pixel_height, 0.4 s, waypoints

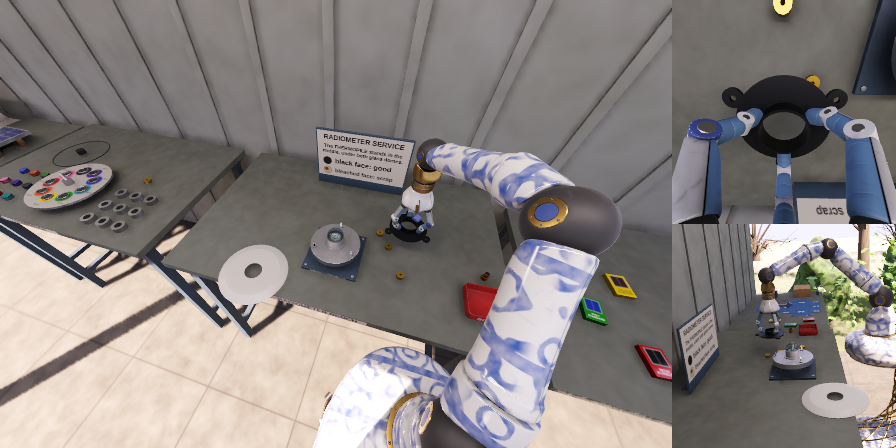R 237 570 513, 0 100 -1, -70 1 71, 55, tips 0 -35 147, 31 18 146, -31 18 147. Base. Head 17 48. Camera 673, 0 74 67, 100 0 0

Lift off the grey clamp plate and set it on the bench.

R416234034500501500485t500512497i487493495m514490495 B500500500 E499500
